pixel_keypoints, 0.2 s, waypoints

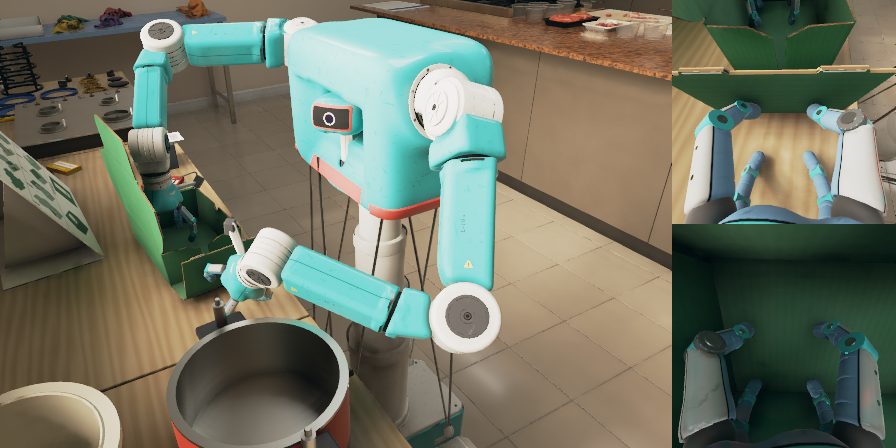R -368 26 1168, 3 87 50, -15 50 -85, 85, tips 0 -50 123, 49 0 123, 0 49 123, -49 0 124. L -187 115 965, -42 30 86, 29 -85 44, 70, tips 0 41 123, 42 0 123, 0 -42 123, -42 0 123. Base. Camera 607, -4 -87 -50

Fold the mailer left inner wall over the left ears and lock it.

R324451507346504509325544506t500500500i500500502m500500500r498500501 L410570521401550518380618522t500501500i500500500m500499500r499500500
